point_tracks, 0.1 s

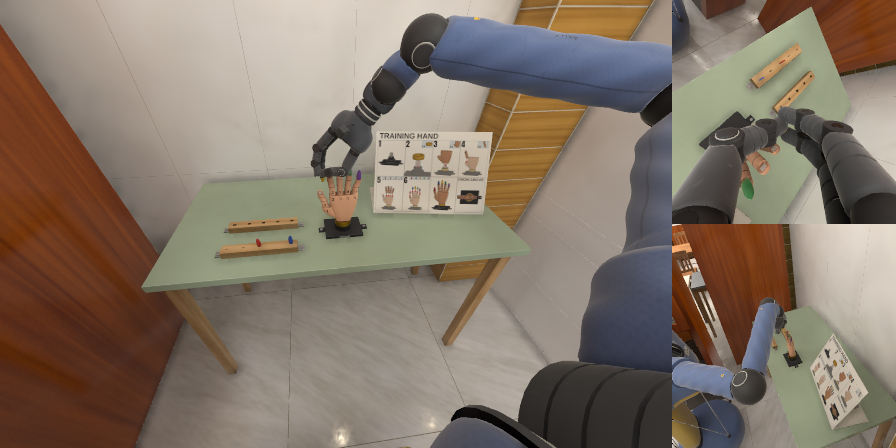R -37 -150 669, -58 58 57, -67 -74 7, 0, tips 0 -6 174, 15 1 176, -15 6 177. Base. Head -18 39. Camera 564, 0 -77 -64
0: (347.9, 135.5, 0.601)
1: (324.0, 171.9, 0.669)
2: (319.2, 166.7, 0.670)
3: (0.000, -0.006, 0.174)
4: (0.015, 0.001, 0.176)
5: (-0.015, 0.006, 0.177)
base: (0.000, 0.000, 0.000)
head: (-0.322, 0.685)

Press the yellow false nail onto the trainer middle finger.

0: (361.3, 126.2, 0.597)
1: (336.1, 163.7, 0.666)
2: (331.3, 158.5, 0.667)
3: (0.000, 0.018, 0.160)
4: (0.015, -0.017, 0.165)
5: (-0.015, -0.015, 0.165)
head: (-0.320, 0.685)
